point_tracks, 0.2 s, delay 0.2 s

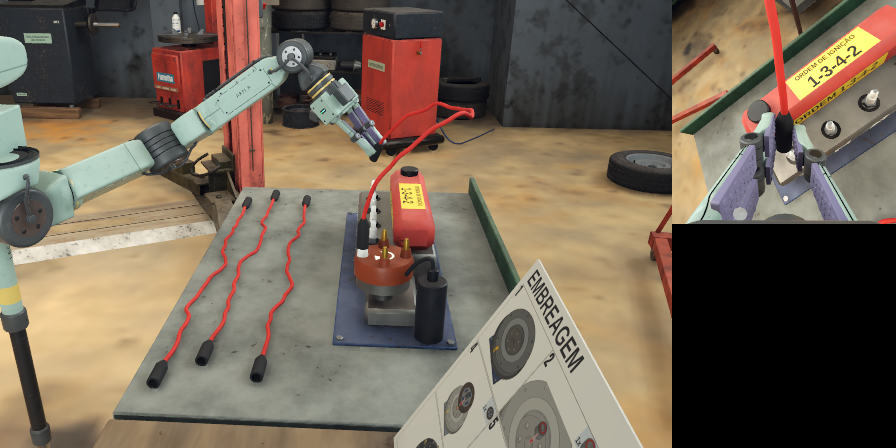R 75 -171 1381, 66 74 14, -55 60 -59, 17. Base. Camera 573, 1 -93 -38
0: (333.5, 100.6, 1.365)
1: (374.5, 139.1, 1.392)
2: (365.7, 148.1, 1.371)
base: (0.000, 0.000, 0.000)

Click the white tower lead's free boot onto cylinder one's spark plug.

0: (316.7, 117.3, 1.388)
1: (361.8, 149.6, 1.406)
2: (358.8, 153.9, 1.390)
